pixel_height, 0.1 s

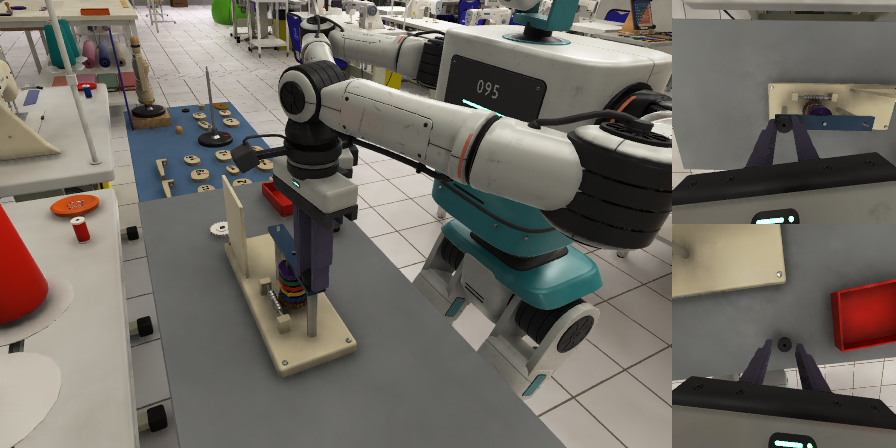R 11 486 802, 0 100 -1, -18 1 98, 44. L -19 387 469, 1 100 -1, -58 1 82, 28. Base. Camera 532, 2 54 84, 100 -4 0

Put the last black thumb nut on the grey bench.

R327200084500521499503 L311273146500477501472 B500500500
